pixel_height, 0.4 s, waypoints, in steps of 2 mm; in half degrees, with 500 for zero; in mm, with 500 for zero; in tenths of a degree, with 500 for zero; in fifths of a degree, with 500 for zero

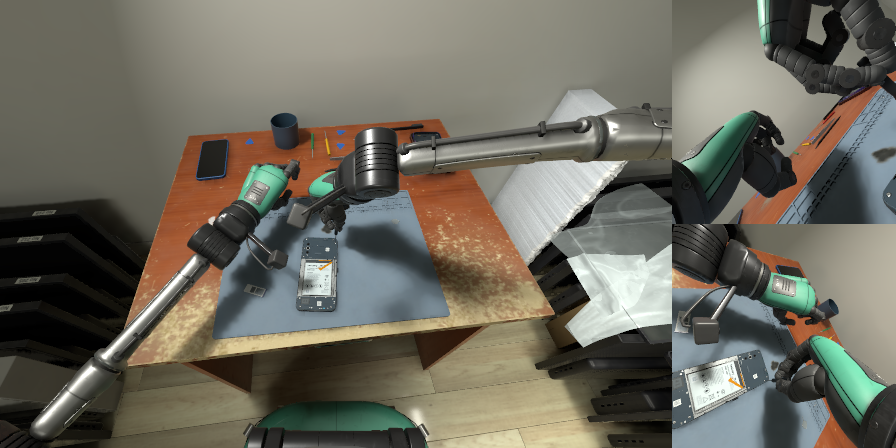R -5 416 315, 12 99 -2, -61 9 79, 0, tips 12 38 124, 21 48 122, 4 54 123, -9 33 67, -19 34 62. L -94 433 435, 26 63 73, -38 76 -52, 10, tips 17 -29 107, 18 -65 108, 6 -43 74, -10 -40 66, -21 -40 60. Base. Head 0 44. Camera 1258, 0 80 60, 100 0 0

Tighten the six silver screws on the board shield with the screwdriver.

R333224420500483500501t499508497i500499500m501495497r500500500l501500500 L292183412500500500499t500500500i500501500m500500500r500500499l500500500 B500500500 E500500
